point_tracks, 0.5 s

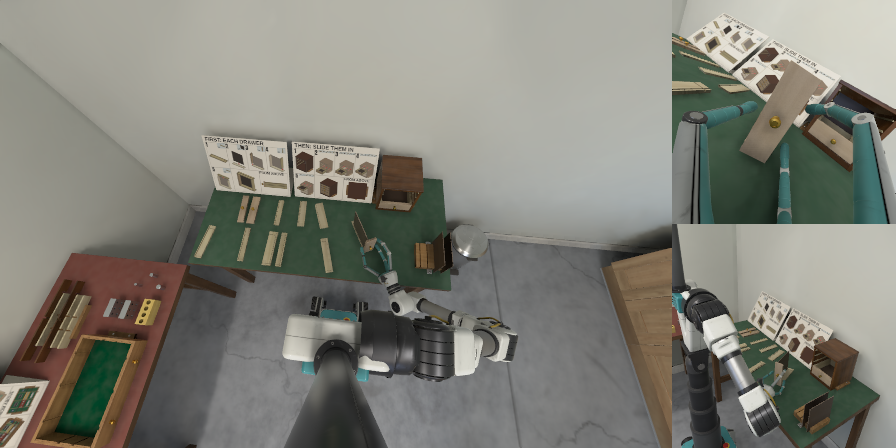R 173 99 1157, -37 -85 37, 93 -35 12, 80, tips 0 -52 200, 38 22 199, -37 23 199. Base. Camera 1180, 0 -40 -92
0: (382.8, 267.3, 1.112)
1: (361.8, 247.8, 1.151)
2: (381.2, 240.1, 1.163)
3: (0.000, -0.052, 0.200)
4: (0.038, 0.022, 0.199)
5: (-0.037, 0.023, 0.199)
base: (0.000, 0.000, 0.000)

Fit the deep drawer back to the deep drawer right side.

0: (386.0, 274.3, 1.069)
1: (363.3, 255.0, 1.109)
2: (381.9, 246.6, 1.127)
3: (0.000, -0.045, 0.200)
4: (0.038, 0.022, 0.200)
5: (-0.039, 0.022, 0.199)
